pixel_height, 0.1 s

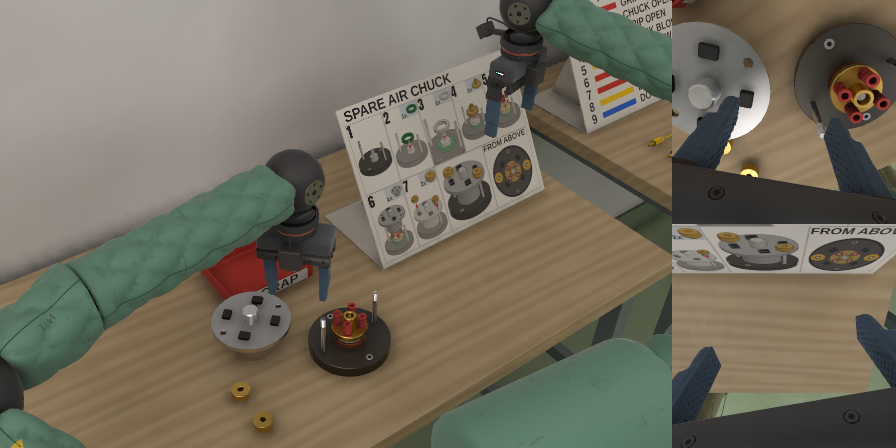R 304 742 1201, 0 100 0, 67 0 75, 110. L -64 857 884, 0 100 0, 98 0 -19, 69. Camera 986, 0 64 77, 100 1 0

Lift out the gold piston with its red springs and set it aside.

R509115245500500500500 L326290122500544500500
